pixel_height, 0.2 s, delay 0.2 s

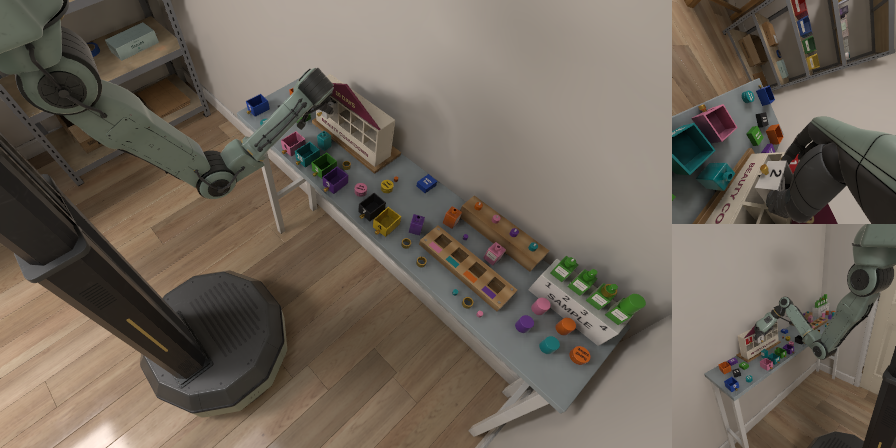R -60 844 999, 42 82 38, -66 -1 75, 28, tips 20 24 149, 20 88 150, 8 54 76, -13 52 67. Base. Camera 1008, -2 83 55, 100 2 0

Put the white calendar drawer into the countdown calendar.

R321104164500500500502t500499500i500502500m500499501r500499501 B500500500
